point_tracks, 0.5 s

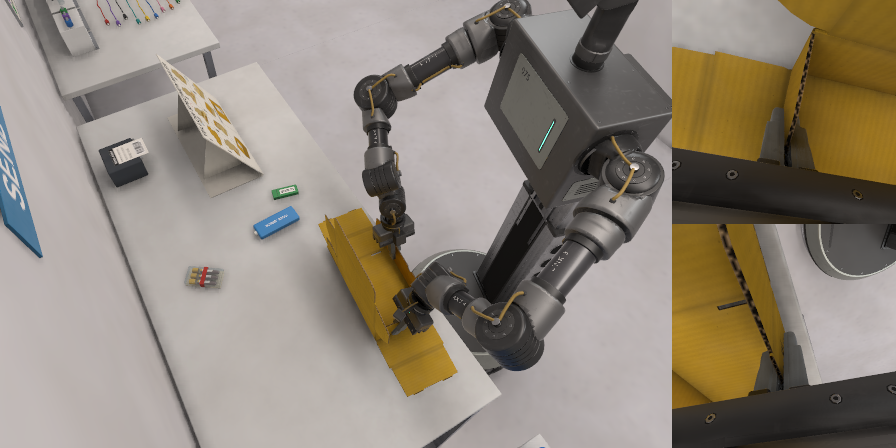R 173 88 1438, 11 73 68, 91 -35 22, 3. L 161 284 1320, -39 64 66, -41 -77 50, 3. Base. Camera 1289, 0 -54 -84
0: (392.3, 223.4, 1.356)
1: (390.3, 254.3, 1.435)
2: (397.1, 251.5, 1.440)
10: (416.5, 304.6, 1.241)
11: (392.4, 324.3, 1.326)
12: (396.3, 331.6, 1.315)
base: (0.000, 0.000, 0.000)

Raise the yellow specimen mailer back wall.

0: (391.8, 224.0, 1.357)
1: (390.3, 254.6, 1.436)
2: (396.3, 252.2, 1.440)
10: (415.7, 306.3, 1.247)
11: (391.7, 325.3, 1.333)
12: (396.0, 333.4, 1.320)
